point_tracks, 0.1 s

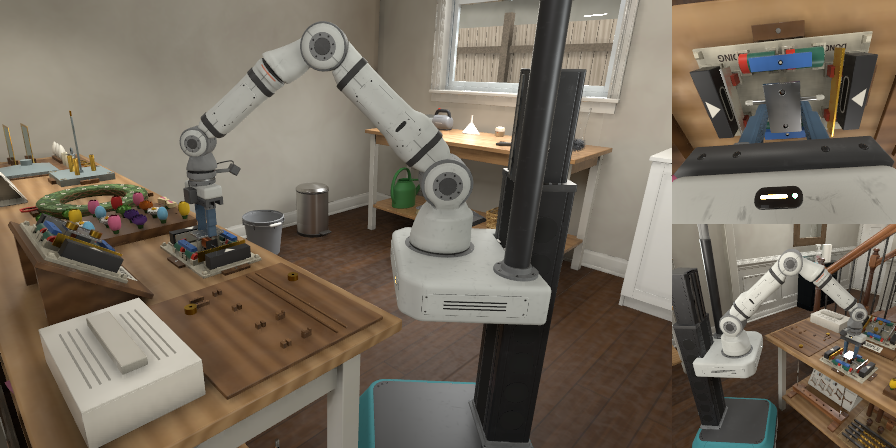R -331 12 1157, 0 94 33, 67 25 -70, 43. Base. Camera 459, 0 -94 -33
0: (201.6, 182.2, 1.117)
1: (200.3, 224.6, 1.179)
2: (211.9, 231.0, 1.135)
base: (0.000, 0.000, 0.000)

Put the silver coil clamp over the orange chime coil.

0: (202.0, 185.5, 1.119)
1: (201.6, 228.2, 1.178)
2: (211.4, 233.6, 1.141)
